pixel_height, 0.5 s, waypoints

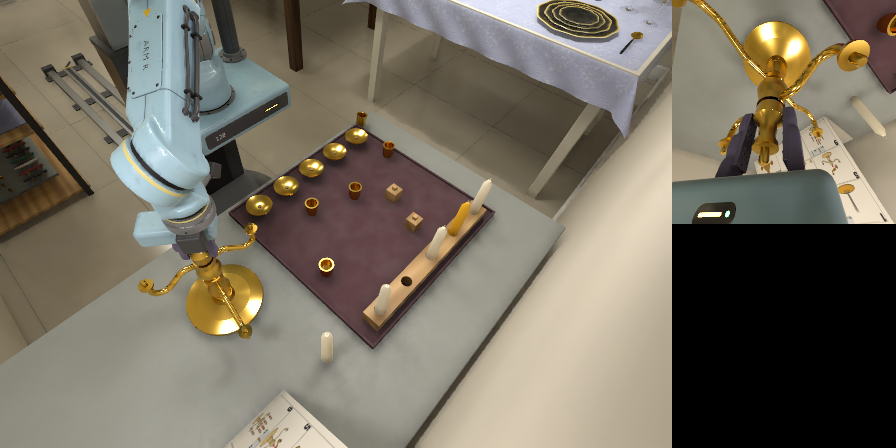R -191 495 297, 0 100 1, 99 0 14, 31. Camera 684, 2 82 58, 100 -2 0

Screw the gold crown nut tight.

R203255189500605500469
